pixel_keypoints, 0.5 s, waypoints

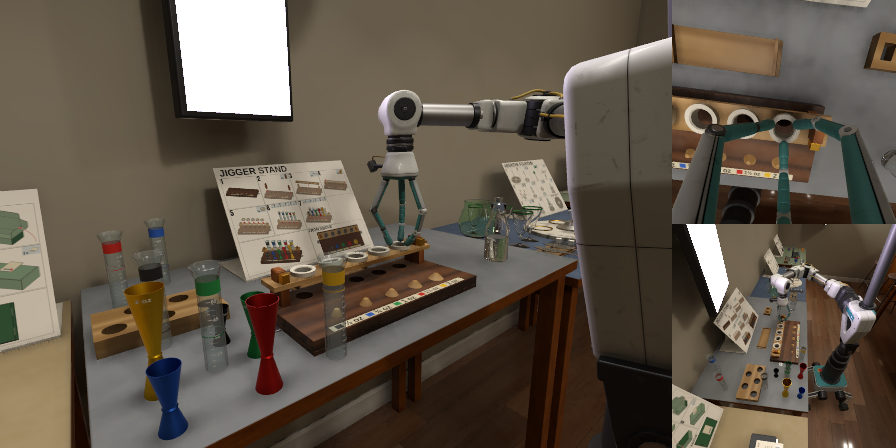R 149 37 833, 3 98 21, 97 -8 22, 32, tips 0 -23 200, 19 11 198, -20 11 199. Base. Camera 308, -3 -98 -21

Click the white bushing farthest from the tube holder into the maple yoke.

R562451502553527503571525501t500504499i497498500m504499500 B500500500
